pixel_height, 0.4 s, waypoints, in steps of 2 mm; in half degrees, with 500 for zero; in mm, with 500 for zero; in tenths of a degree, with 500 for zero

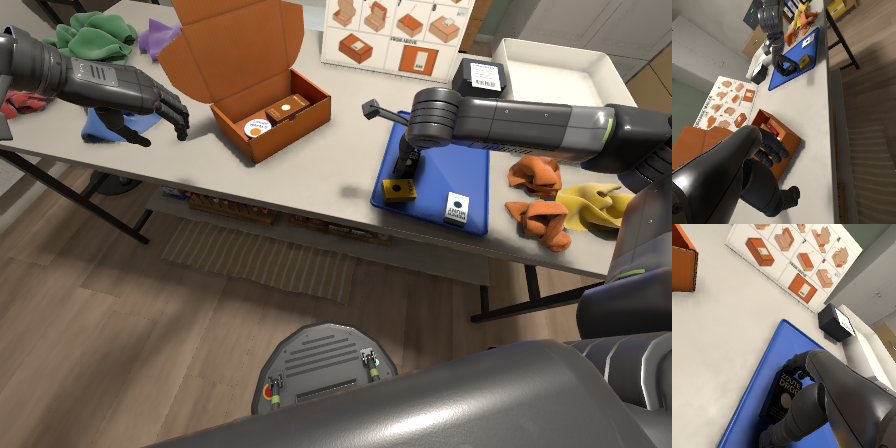R 182 439 418, 0 100 0, 38 0 93, 89, tips 15 -6 124, 21 98 126, 4 99 125, -13 99 122, -28 100 105. L -293 313 336, -9 97 22, -92 0 -40, 42, tips 15 -18 124, 21 -75 125, 4 -75 125, -12 -75 121, -28 -77 109. Base. Camera 1245, 3 88 47, 100 -4 0

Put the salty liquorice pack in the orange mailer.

R403159402500500500491t500505500i500496500m500495500r500495500l500496502 L161136466500500500500t500500500i500500500m500501500r500500500l500500500 B500500500
